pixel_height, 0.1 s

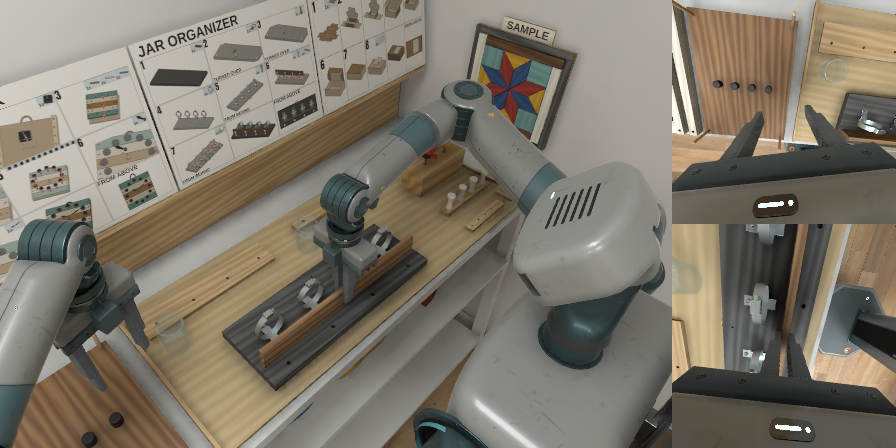R 16 816 665, 0 100 0, 70 0 -71, 11. L -346 702 433, 0 100 0, 51 0 86, 77. Base. Camera 887, 0 68 73, 100 0 0

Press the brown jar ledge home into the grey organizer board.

R344291072500500500515 L119360185500500500500 B500500500
